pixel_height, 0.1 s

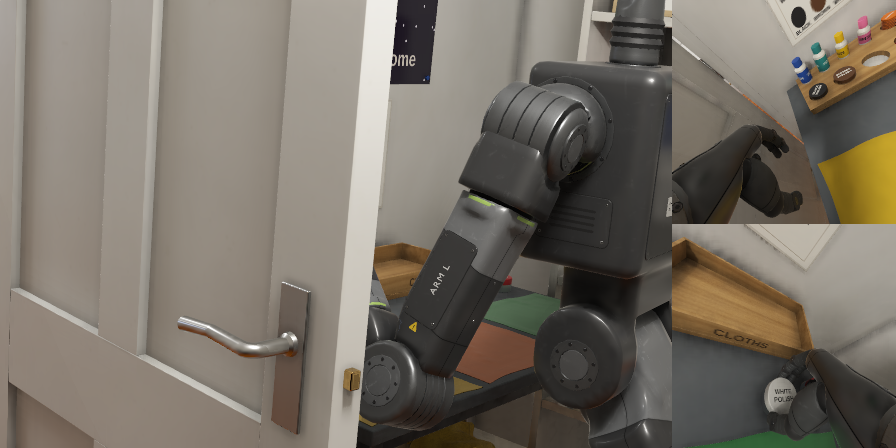R 319 510 2021, 0 100 0, -39 0 92, 46, tips 15 15 124, 24 76 125, 6 77 125, -10 40 59, -21 40 53. L -88 436 1460, 0 100 0, 85 0 -53, 57, tips 15 -11 124, 24 -83 125, 6 -83 126, -10 -40 66, -21 -39 60. Base. Camera 537, 2 20 98, 100 -8 0

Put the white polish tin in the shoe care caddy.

R477280033500500500485t501518497i499490498m500491498r500501498l500501498 Lt500500500i500500500m500500500r500500500l500500500
